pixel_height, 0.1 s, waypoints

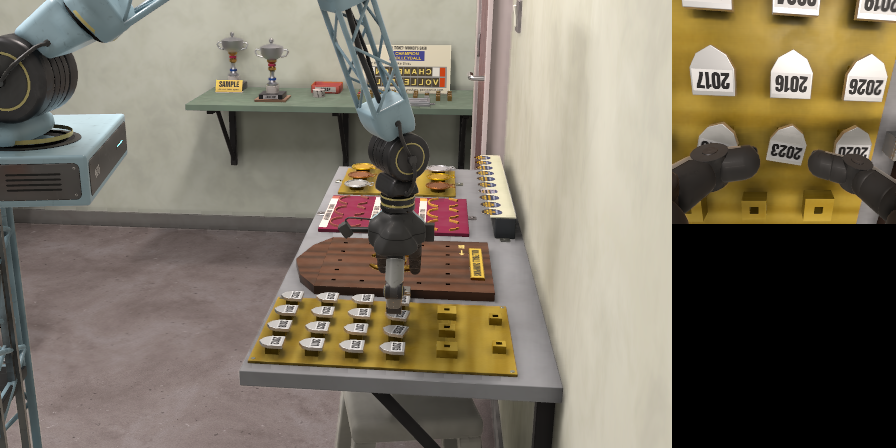R 105 604 1429, 0 100 5, 12 -5 99, 38, tips 0 -32 158, 30 125 157, 0 30 160, -30 125 157. Base. Camera 651, 0 30 95, 100 0 0

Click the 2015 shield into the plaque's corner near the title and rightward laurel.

R395315043502498499499t500500500i500500500m500500500r500501500 B500500500
